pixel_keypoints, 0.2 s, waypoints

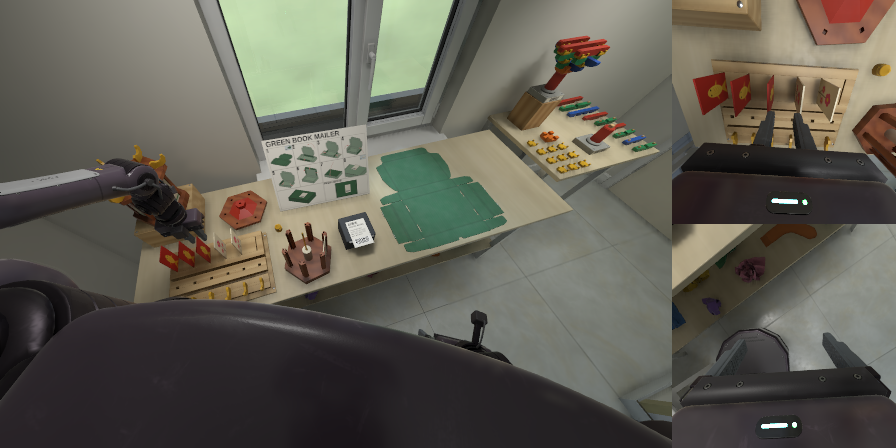R 293 314 608, 7 21 98, 97 19 -11, 110. L -452 46 733, 0 52 85, 96 -23 15, 26. Base. Camera 822, 0 -52 -85

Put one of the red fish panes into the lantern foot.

R628695501 L334494520364520518350525518 B500500500
